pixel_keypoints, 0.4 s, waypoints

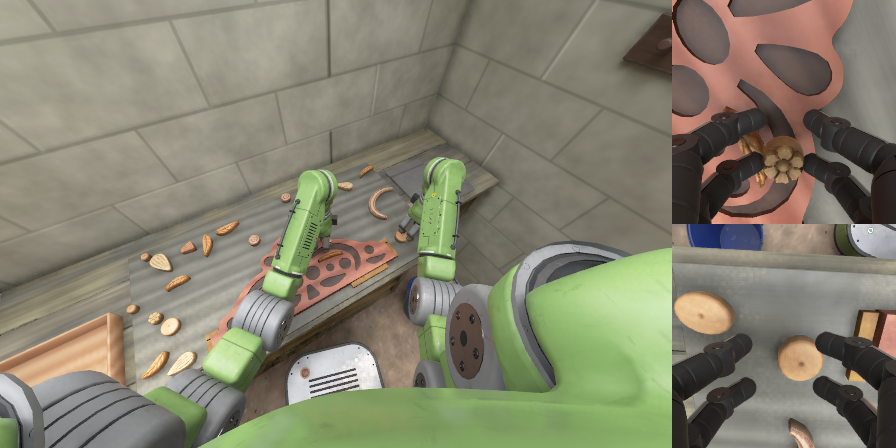R 265 20 762, 0 56 83, -82 47 -32, 44, tips 19 -30 146, 18 30 146, -18 30 146, -18 -30 146. L -46 54 737, -1 56 83, 4 -83 56, 26, tips 18 21 147, 18 -21 147, -18 -22 147, -18 22 147. Base. Camera 724, 0 -56 -83

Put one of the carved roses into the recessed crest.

R606472522599501512586507527t500500500i500500500m500500500r500499500 L521496502518515506517537498t500500500i500500500m500509497r500492498 B500500500
